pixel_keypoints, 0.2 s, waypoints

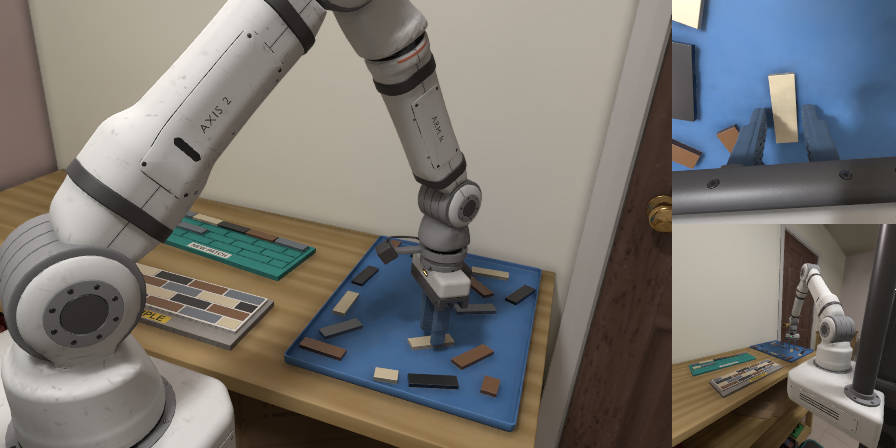R 152 167 886, -4 91 42, -24 -42 88, 31. Base. Camera 549, 4 -91 -42

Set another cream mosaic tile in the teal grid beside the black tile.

R601567507600678507588650507 B500500500
